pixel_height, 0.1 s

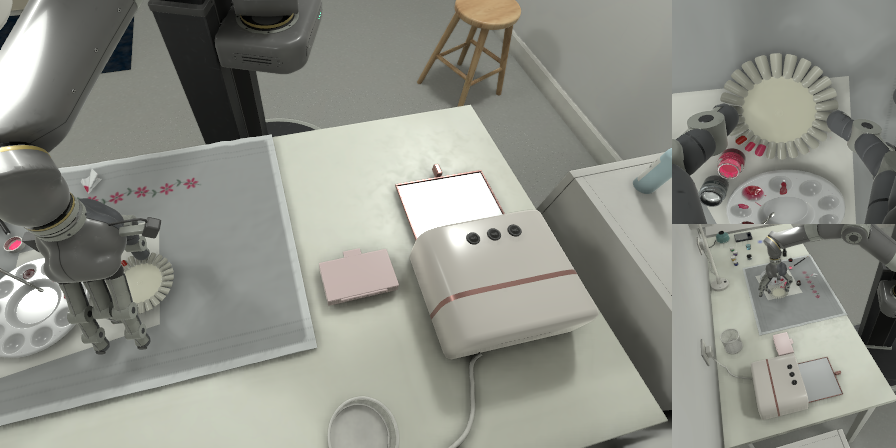R -318 565 234, 4 100 -1, 10 -2 -100, 80, tips 0 -53 176, 30 100 173, 0 50 178, -30 100 174. Camera 613, 2 86 52, 100 -2 0

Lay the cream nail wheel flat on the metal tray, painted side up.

R151272049500508501485t500504500i500500500m500494500r500500500
